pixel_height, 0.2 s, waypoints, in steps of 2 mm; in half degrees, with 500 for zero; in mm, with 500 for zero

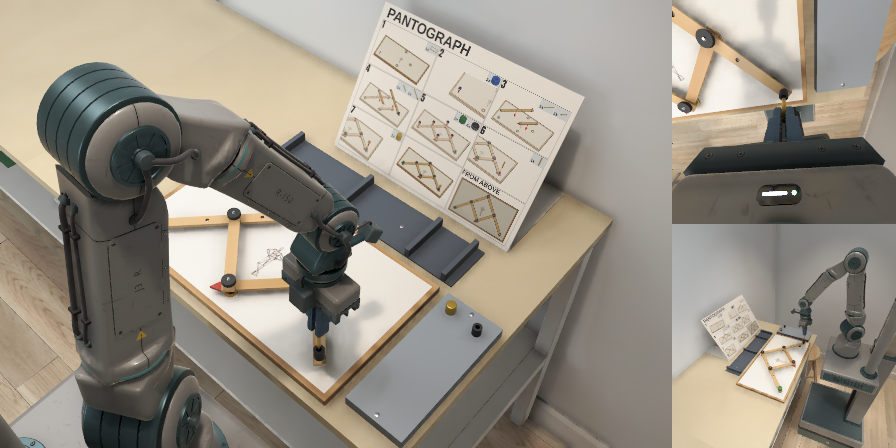R -41 928 609, -7 100 -6, 69 0 -72, 6. Camera 1853, -1 76 65, 100 2 0

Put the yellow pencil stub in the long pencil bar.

R317326460500500500494
